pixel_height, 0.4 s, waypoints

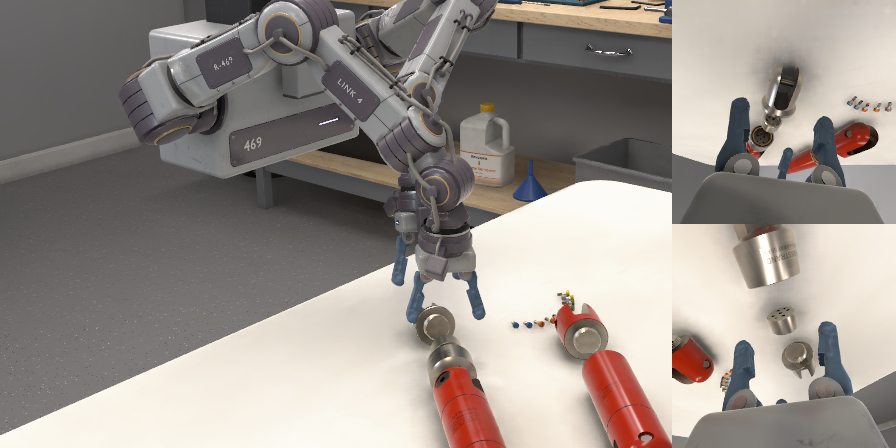R 119 619 1352, 0 100 1, -100 0 -5, 72. L 105 612 1465, 5 95 -29, 98 0 18, 72. Base. Camera 700, -1 34 94, 100 4 0

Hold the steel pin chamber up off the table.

R446317072500499499500 L426283074499500500500 B500500500
